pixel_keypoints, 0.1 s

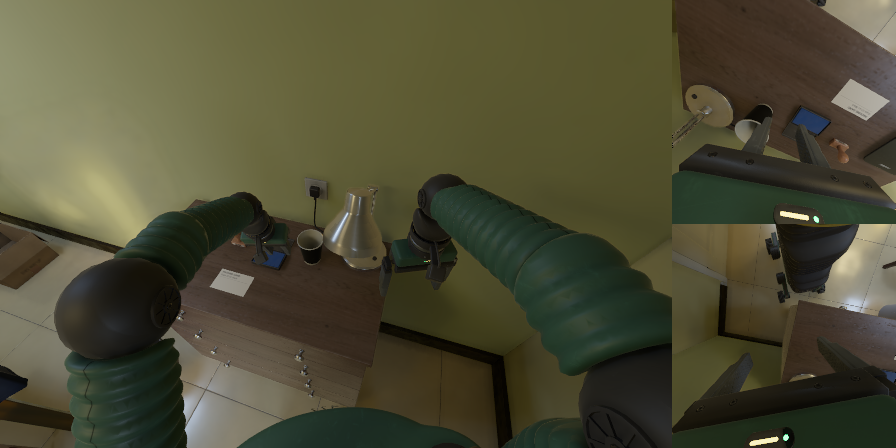R 164 138 599, 0 68 73, -99 10 -9, 110. L -167 76 789, 9 41 91, -100 0 10, 43. Base. Head -7 47. Camera 1656, 0 -68 -73

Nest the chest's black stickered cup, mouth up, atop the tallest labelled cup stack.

R585542500 L438502550443519548459520547
